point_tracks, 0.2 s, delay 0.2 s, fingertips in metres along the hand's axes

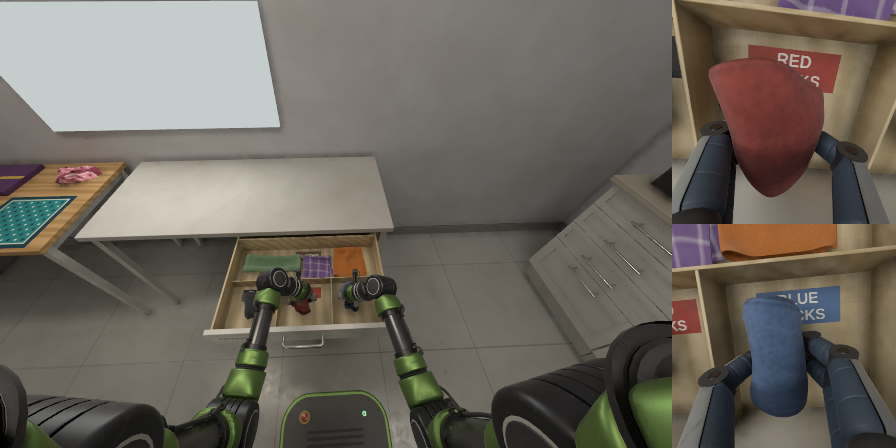R 64 289 916, -2 41 91, 100 -4 3, 13, tips 0 -20 146, 12 11 147, -12 9 147. L -129 302 905, -1 57 82, 100 -3 3, 15, tips 0 15 144, 12 -16 146, -12 -17 146. Base. Head -3 49. Camera 1606, 0 -66 -75
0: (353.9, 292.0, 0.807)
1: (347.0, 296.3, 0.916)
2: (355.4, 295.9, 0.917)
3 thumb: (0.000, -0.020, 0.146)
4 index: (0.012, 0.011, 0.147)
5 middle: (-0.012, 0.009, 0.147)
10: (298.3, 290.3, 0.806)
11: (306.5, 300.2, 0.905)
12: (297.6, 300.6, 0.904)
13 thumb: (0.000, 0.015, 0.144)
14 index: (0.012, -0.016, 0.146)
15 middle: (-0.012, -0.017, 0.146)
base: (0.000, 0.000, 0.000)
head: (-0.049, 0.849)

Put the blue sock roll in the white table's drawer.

0: (359.8, 295.5, 0.826)
1: (353.9, 299.2, 0.936)
2: (359.0, 299.0, 0.936)
3 thumb: (0.000, -0.014, 0.145)
4 index: (0.012, 0.007, 0.146)
5 middle: (-0.012, 0.004, 0.146)
10: (301.1, 293.7, 0.828)
11: (307.0, 303.5, 0.927)
12: (301.8, 303.7, 0.926)
13 thumb: (0.000, 0.011, 0.142)
14 index: (0.012, -0.013, 0.145)
15 middle: (-0.012, -0.013, 0.145)
head: (-0.051, 0.851)
